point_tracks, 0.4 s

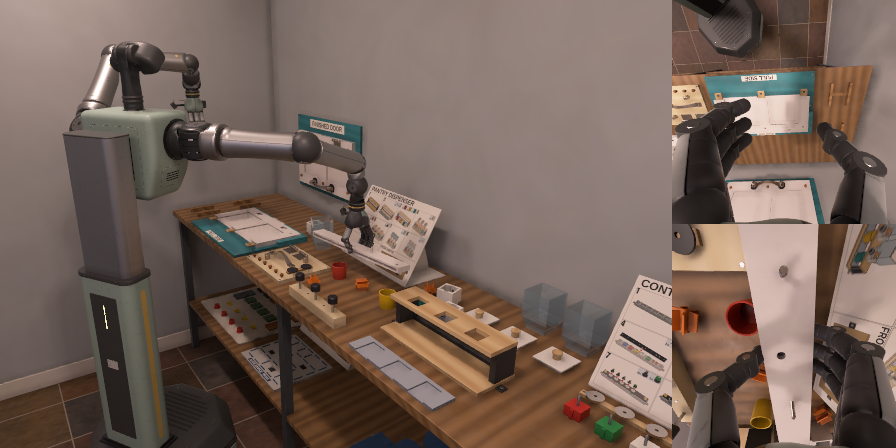R 74 86 1889, 0 94 33, 78 -21 59, 47, tips 0 -28 143, 23 37 146, 0 37 146, -23 37 146. L -612 -402 2254, 0 95 31, -44 -28 85, 76, tips 0 48 145, 23 -46 147, 0 -46 146, -23 -46 147. Base. Camera 1619, 0 -95 -32
0: (355.7, 215.3, 1.850)
1: (348.3, 248.7, 1.870)
2: (362.3, 244.4, 1.909)
3: (0.000, -0.028, 0.143)
4: (0.023, 0.037, 0.146)
5: (0.000, 0.037, 0.146)
6: (-0.023, 0.037, 0.146)
10: (192.3, 102.6, 2.218)
11: (192.3, 129.4, 2.295)
12: (196.9, 132.1, 2.213)
13: (0.000, 0.048, 0.145)
14: (0.023, -0.046, 0.147)
15: (0.000, -0.046, 0.146)
16: (-0.023, -0.046, 0.147)
base: (0.000, 0.000, 0.000)

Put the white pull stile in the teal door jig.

0: (329.3, 213.1, 1.864)
1: (325.4, 246.3, 1.884)
2: (333.5, 242.0, 1.924)
3: (0.000, 0.016, 0.119)
4: (0.023, 0.010, 0.140)
5: (0.000, 0.007, 0.139)
6: (-0.023, 0.005, 0.137)
10: (192.0, 102.5, 2.217)
11: (192.1, 129.3, 2.295)
12: (196.7, 132.0, 2.213)
13: (0.000, 0.048, 0.144)
